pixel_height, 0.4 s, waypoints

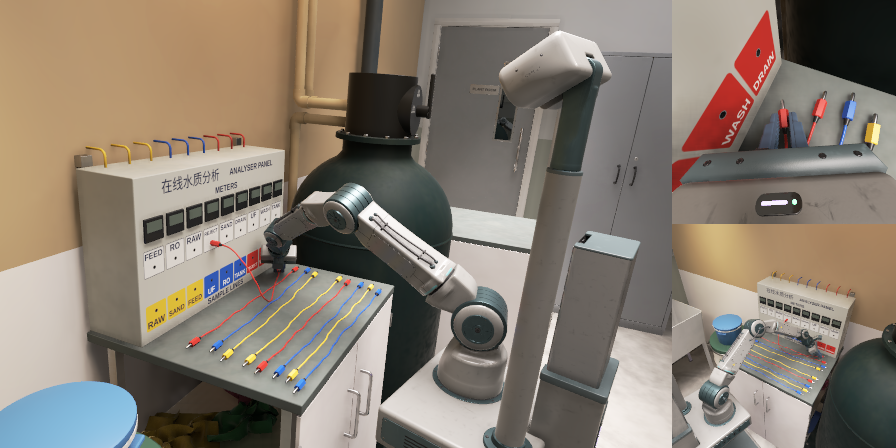R -152 589 1451, -4 77 64, 100 -1 8, 14. Base. Camera 605, 2 28 96, 100 -7 0

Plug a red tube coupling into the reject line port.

R283261044500495500486 B500500500
